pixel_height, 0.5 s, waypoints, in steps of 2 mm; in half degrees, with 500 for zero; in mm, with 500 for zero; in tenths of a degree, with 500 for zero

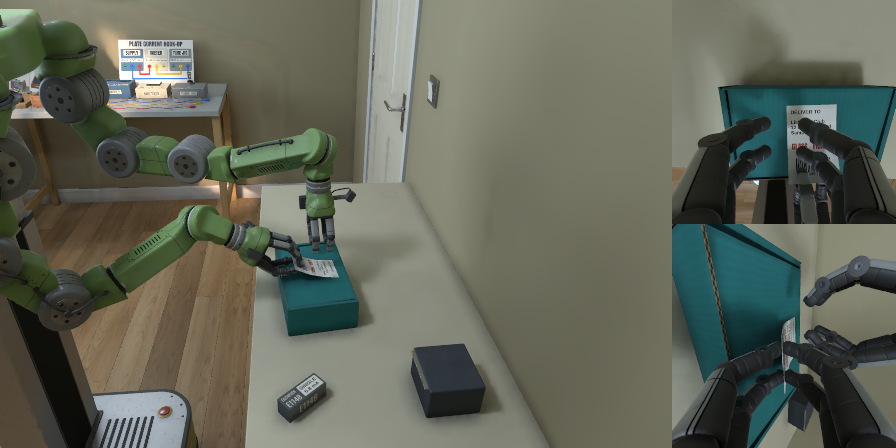R -84 688 993, 83 52 18, 51 -85 10, 0, tips 19 -6 145, 18 5 146, -18 6 146, -18 -5 146. L -25 671 1051, 4 100 -4, 19 -5 -98, 30, tips 18 23 146, 18 -23 147, -18 -22 146, -18 23 146. Base. Camera 1604, 1 50 86, 100 -2 0

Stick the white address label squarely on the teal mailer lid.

R294264453495500522501t500509496i500484492m500485492r500514494 L319255452505498504499t500500500i500500500m500500500r500500500 B500500500
